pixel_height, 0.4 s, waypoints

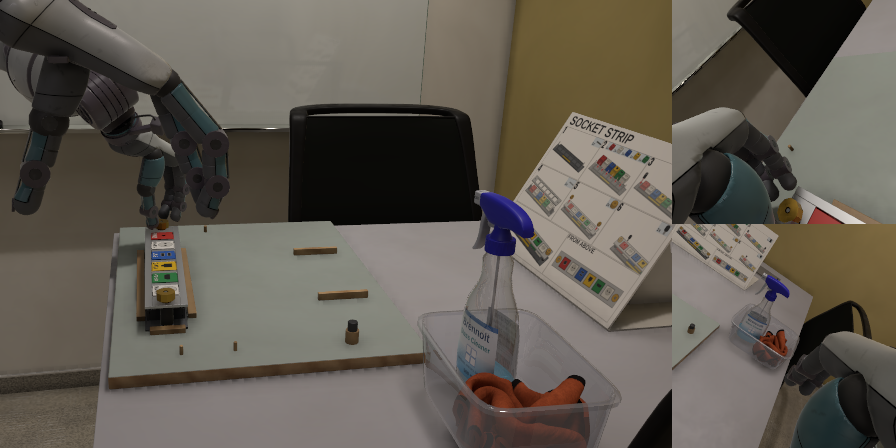R -173 175 599, 0 100 0, 97 0 24, 119, tips 21 -14 152, 30 130 154, 6 130 155. L -290 403 1257, 0 100 1, -35 1 -94, 32, tips 22 -32 153, 34 -84 155, 9 -84 155. Base. Camera 487, 1 31 95, 100 -5 0

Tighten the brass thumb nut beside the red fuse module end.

R118192313500500500500t500500500i500500500 L160216079500500500486t500493500i500509500m500508500 B500500500
